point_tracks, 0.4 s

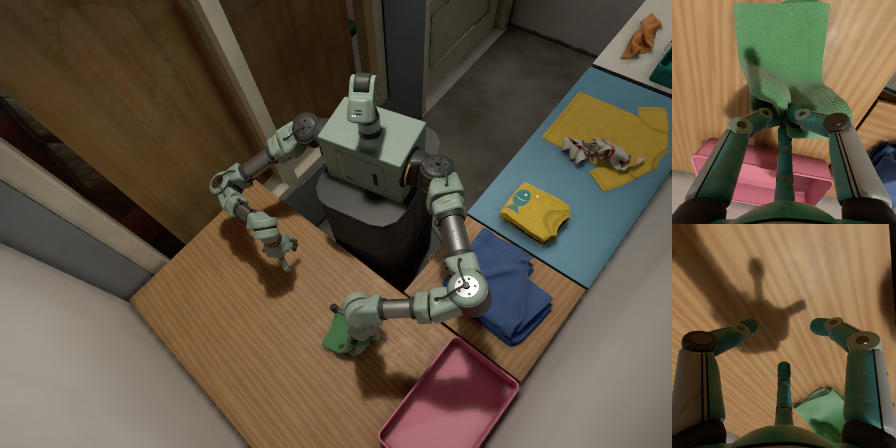R -182 119 1479, 15 45 88, 96 13 -23, 68, tips 0 -42 147, 36 21 147, -36 21 147. L 84 336 1272, 10 47 87, -1 -88 48, 8, tips 0 13 146, 5 -6 146, -14 -7 144. Base. Camera 2204, -16 -45 -88
0: (275.0, 242.6, 1.373)
1: (273.1, 254.3, 1.489)
2: (295.8, 257.9, 1.469)
3: (0.000, -0.042, 0.147)
4: (0.036, 0.021, 0.147)
5: (-0.036, 0.021, 0.147)
10: (360.3, 321.0, 1.167)
11: (362.0, 326.8, 1.279)
12: (362.4, 335.9, 1.265)
13: (0.000, 0.013, 0.146)
14: (0.005, -0.006, 0.146)
15: (-0.014, -0.007, 0.144)
base: (0.000, 0.000, 0.000)

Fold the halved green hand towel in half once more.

0: (275.0, 242.6, 1.373)
1: (273.1, 254.3, 1.489)
2: (295.9, 257.9, 1.468)
10: (375.7, 331.0, 1.194)
11: (375.3, 334.3, 1.308)
12: (377.8, 347.3, 1.288)
13: (0.000, -0.014, 0.129)
14: (-0.025, 0.015, 0.117)
15: (0.011, 0.007, 0.125)
